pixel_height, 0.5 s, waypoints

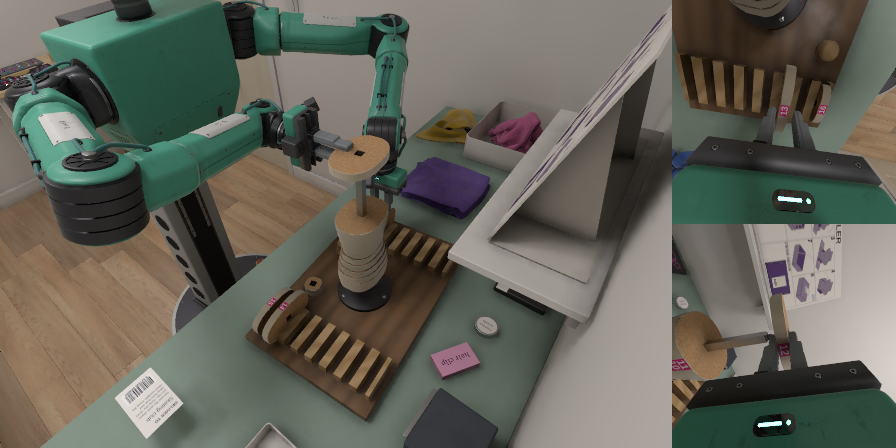R -10 377 583, 82 0 -58, 0 -100 0, 15. L 69 647 738, 0 100 -1, -82 0 57, 24. Base. Camera 776, -5 69 73, 100 7 0

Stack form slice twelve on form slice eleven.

R344152397500500501493 L380207127 B500500500
